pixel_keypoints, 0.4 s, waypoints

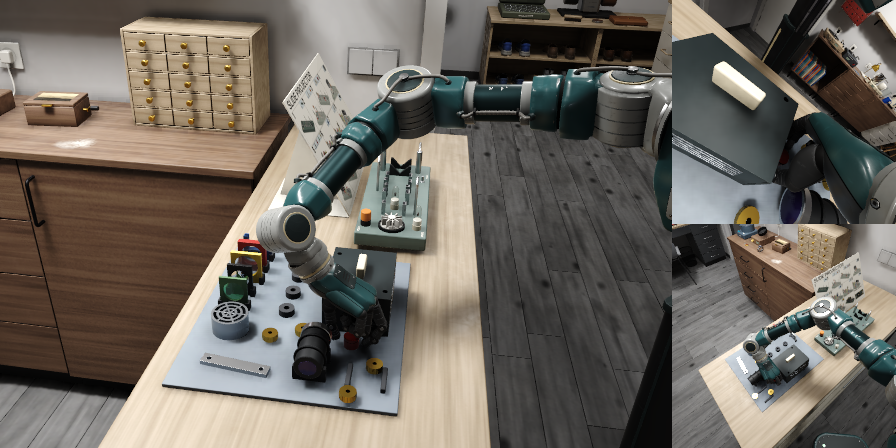R 25 181 1040, -2 88 48, 99 9 -12, 36, tips 15 21 125, 24 72 126, 6 72 125, -10 40 66, -22 39 60. Base. Camera 695, 2 -87 -49

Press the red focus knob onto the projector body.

R517572500501660500527665501t500506500i500493500m500495500r500500500l500500500
